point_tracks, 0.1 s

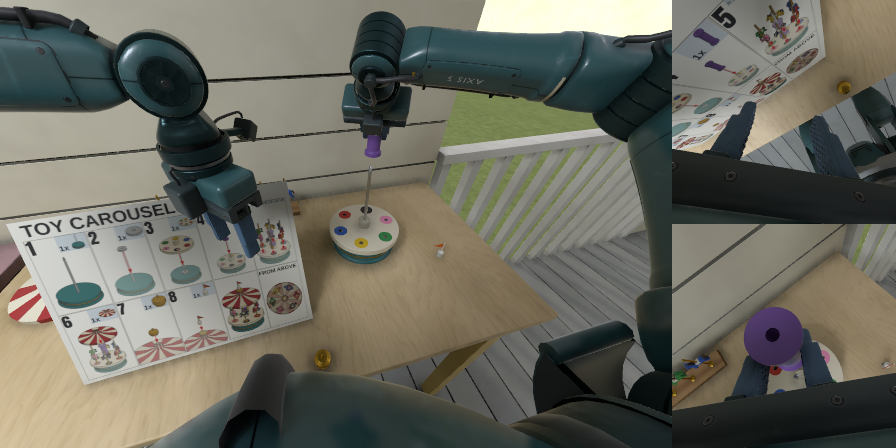R 84 -196 497, 15 9 98, 97 15 -17, 29. L -149 23 345, 0 74 67, 85 36 -40, 56. Base. Head -14 42. Camera 498, 0 -74 -67
0: (375.2, 96.2, 0.379)
1: (362.9, 130.7, 0.501)
2: (385.5, 132.7, 0.493)
10: (203.7, 165.1, 0.264)
11: (252.8, 248.3, 0.330)
12: (218.5, 228.8, 0.360)
base: (0.000, 0.000, 0.000)
head: (-0.245, 0.734)

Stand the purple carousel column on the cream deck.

0: (373.5, 103.9, 0.371)
1: (368.0, 137.6, 0.491)
2: (377.7, 138.5, 0.487)
10: (203.6, 165.1, 0.264)
11: (252.7, 248.3, 0.330)
12: (218.4, 228.9, 0.360)
